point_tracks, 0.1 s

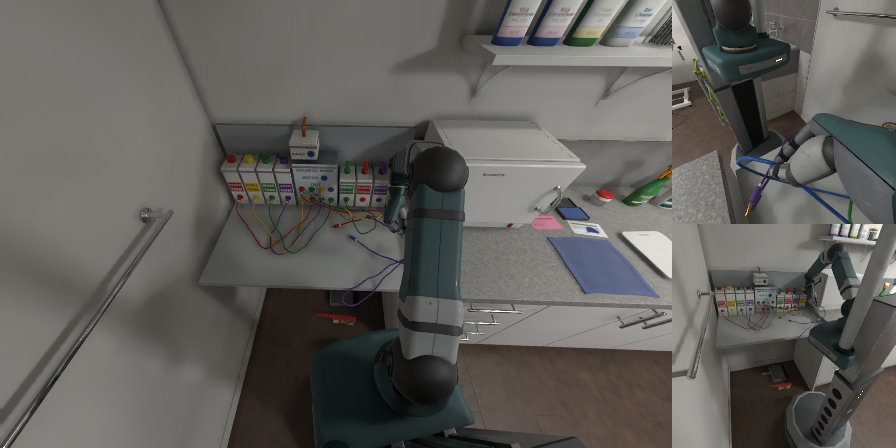R 236 32 784, 49 78 38, -78 59 -21, 0, tips 16 38 125, 16 53 126, 6 45 63. Base. Head -10 49. Camera 1661, 0 -65 -76
0: (388.5, 204.3, 0.738)
1: (404.3, 230.5, 0.786)
2: (400.3, 233.9, 0.782)
3: (0.016, 0.038, 0.125)
4: (0.016, 0.053, 0.126)
5: (0.006, 0.045, 0.063)
base: (0.000, 0.000, 0.000)
head: (-0.169, 0.861)

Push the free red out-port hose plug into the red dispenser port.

0: (386.6, 201.0, 0.737)
1: (403.6, 228.6, 0.776)
2: (399.5, 232.0, 0.771)
3: (0.019, 0.065, 0.113)
4: (0.022, 0.024, 0.112)
head: (-0.171, 0.861)
